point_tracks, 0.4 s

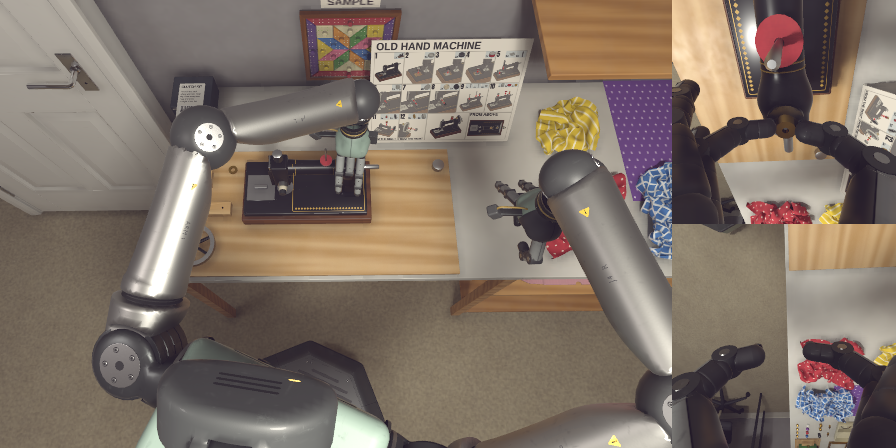R 350 21 862, 1 34 94, -5 -94 34, 30, tips 0 -25 129, 23 102 129, 0 23 131, -23 103 129. L 40 -154 1098, 1 35 94, 14 -93 35, 15, tips 0 18 129, 23 -79 145, 0 -14 130, -23 -79 145. Base. Camera 1199, -1 -34 -94
0: (544.5, 211.1, 0.749)
1: (520.1, 246.8, 0.853)
2: (515.2, 221.9, 0.871)
3: (0.000, -0.025, 0.129)
4: (0.023, 0.102, 0.129)
5: (0.000, 0.023, 0.131)
6: (-0.023, 0.103, 0.129)
10: (352.3, 133.5, 0.986)
11: (352.1, 153.7, 1.104)
12: (350.3, 166.2, 1.092)
13: (0.000, 0.018, 0.129)
14: (0.023, -0.079, 0.145)
15: (0.000, -0.014, 0.130)
16: (-0.023, -0.079, 0.145)
base: (0.000, 0.000, 0.000)

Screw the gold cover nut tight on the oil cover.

0: (544.8, 211.1, 0.749)
1: (520.5, 246.9, 0.853)
2: (515.4, 221.8, 0.871)
4: (0.023, 0.103, 0.129)
10: (353.0, 133.9, 0.987)
11: (347.7, 153.8, 1.105)
12: (356.2, 166.6, 1.093)
13: (0.000, 0.021, 0.128)
14: (0.023, -0.079, 0.144)
15: (0.000, -0.016, 0.130)
16: (-0.023, -0.079, 0.144)
